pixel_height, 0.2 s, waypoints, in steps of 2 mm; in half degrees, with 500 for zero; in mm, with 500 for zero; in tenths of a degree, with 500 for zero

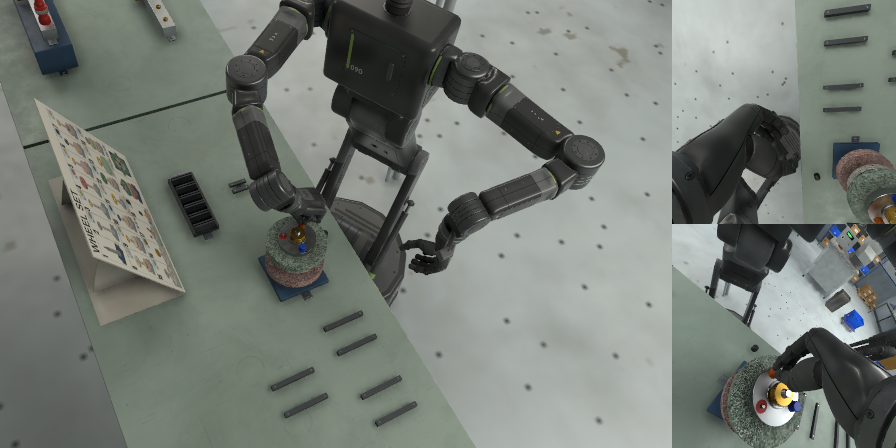R 60 1249 860, -1 100 -1, 83 1 56, 0, tips 15 41 124, 24 49 125, 6 48 123, -10 43 57, -22 41 51. L 317 1247 770, -68 66 32, -56 -75 34, 40, tips 15 -19 124, 21 -74 125, 4 -75 125, -12 -75 122, -28 -77 109. Base. Camera 2294, 9 82 56, 99 -11 0

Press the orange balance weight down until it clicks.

R302215529501500499521t500485500i501518501m500519502r500498508l501497506 L408256523500500500499t500500500i500501500m500500500r500500500l500500500 B500500500
